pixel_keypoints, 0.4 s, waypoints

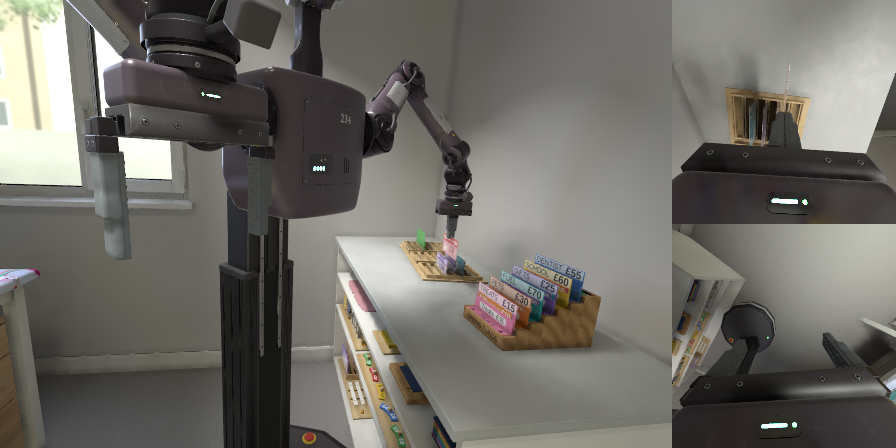R -116 5 280, -5 98 19, -64 12 -76, 110. L 400 38 1150, -4 98 20, -100 -4 -2, 0. Base. Camera 1198, 4 -98 -19

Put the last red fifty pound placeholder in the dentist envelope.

L652449380644506382649506383 B500500500
